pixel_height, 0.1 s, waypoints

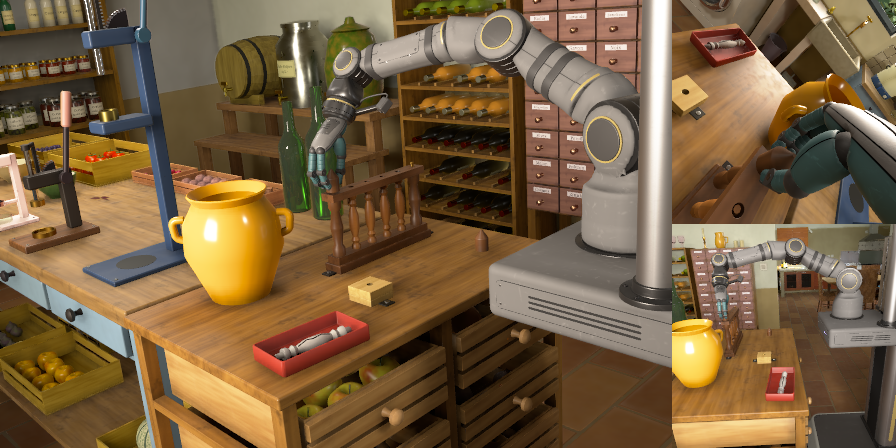R -40 331 1337, 3 100 3, -72 5 -69, 18, tips 13 23 104, 18 54 105, 3 53 105. Base. Camera 506, -3 30 95, 100 10 0

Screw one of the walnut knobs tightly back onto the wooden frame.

R331181173501567499486t503518495i499488496m500496499 B500500500
